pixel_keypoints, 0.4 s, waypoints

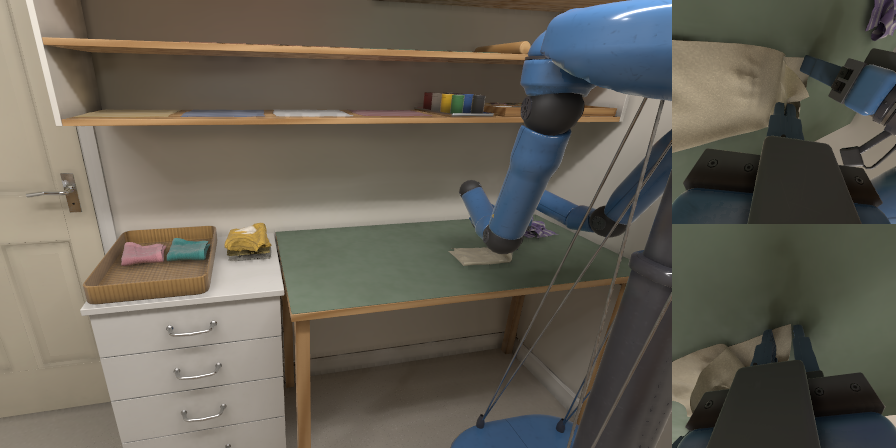R 688 86 1494, -5 93 36, 100 5 1, 25. L 593 46 1414, 56 73 40, 81 -59 -6, 2. Base. Camera 620, 2 -93 -36

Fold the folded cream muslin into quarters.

R678489500668532500676532500 L644481500659515500656518500 B500500500
